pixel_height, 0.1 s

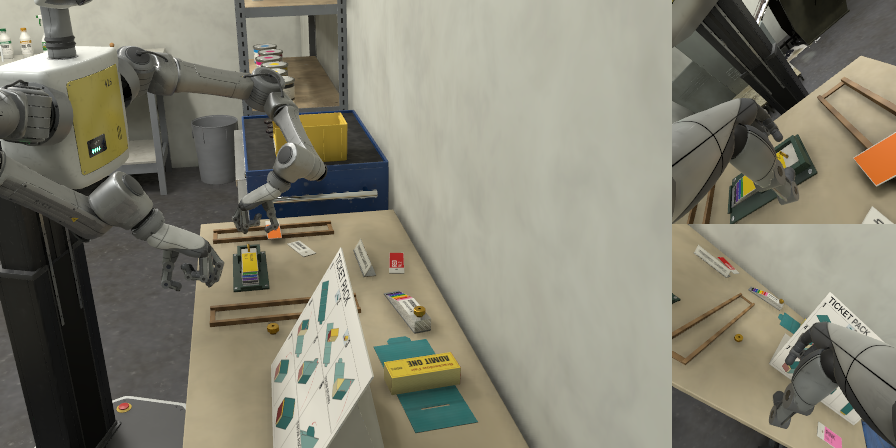R -295 664 1218, 2 100 -2, 99 -2 14, 28, tips 15 20 122, 17 82 123, 7 47 80, -11 43 71. L -234 784 1739, -2 100 -2, 99 2 14, 27, tips 15 -20 122, 17 -81 123, 7 -47 80, -11 -44 71. Base. Camera 856, -1 40 92, 100 2 0

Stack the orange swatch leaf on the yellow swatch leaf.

R193286192500500500501t500500500m500500500r500500500 L262223069500499500501t500499500i500501500r500500500 B500500500
